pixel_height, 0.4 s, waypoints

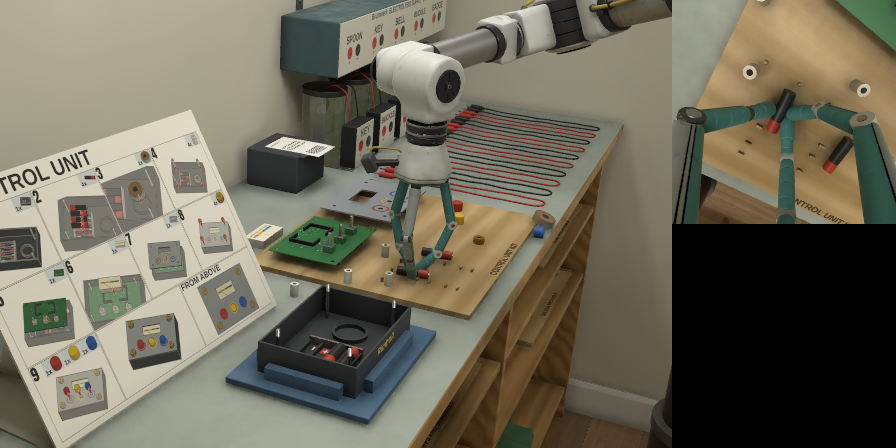R 149 594 1304, 0 100 0, 36 0 93, 8, tips 0 -16 199, 7 5 198, -3 6 199. Base. Camera 616, 2 37 93, 100 -5 0

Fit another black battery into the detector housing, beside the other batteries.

R414258040500496500492t500512496i493492496m506486495 B500500500
